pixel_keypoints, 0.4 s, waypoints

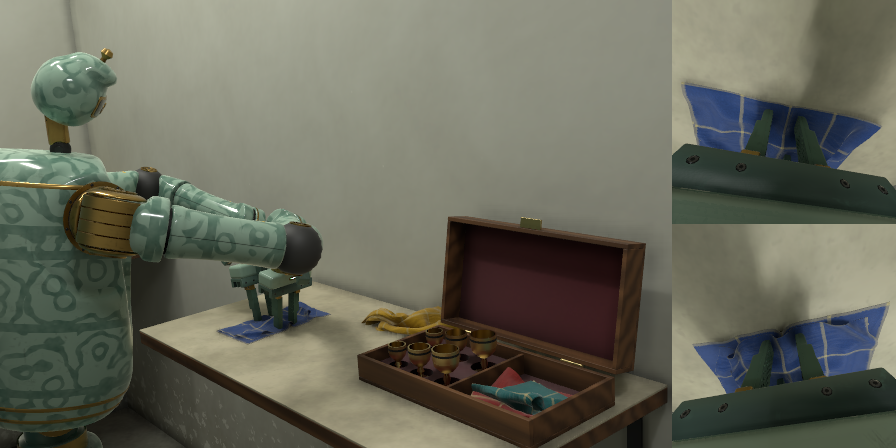R -110 209 1789, -2 94 33, -74 21 -64, 30. L -160 201 1847, 19 98 8, 76 -20 62, 29. Base. Camera 586, -8 -97 -21

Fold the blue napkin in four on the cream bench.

R449567500457640499442647502 L418556500436630499420637501 B500500500
